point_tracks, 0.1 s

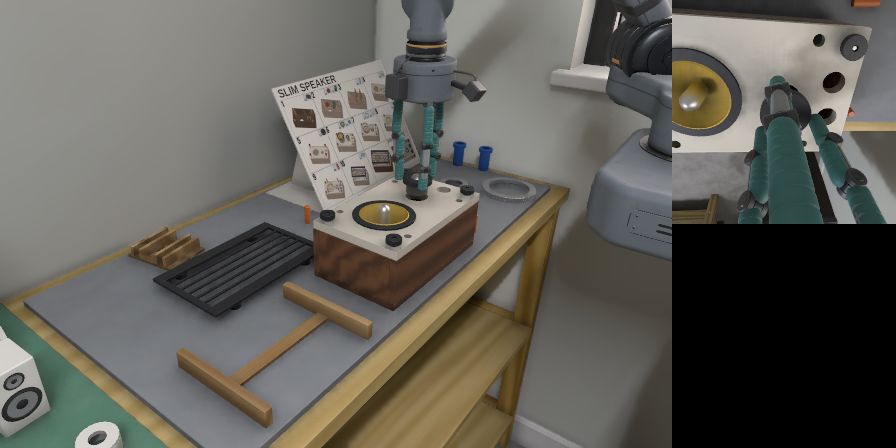R 144 -87 947, 1 89 46, -12 -46 88, 51. Base. Camera 524, 0 -89 -47
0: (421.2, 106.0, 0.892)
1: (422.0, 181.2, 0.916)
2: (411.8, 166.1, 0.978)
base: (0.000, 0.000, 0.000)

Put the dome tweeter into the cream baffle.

0: (421.1, 108.4, 0.893)
1: (421.4, 182.7, 0.920)
2: (412.0, 168.6, 0.978)
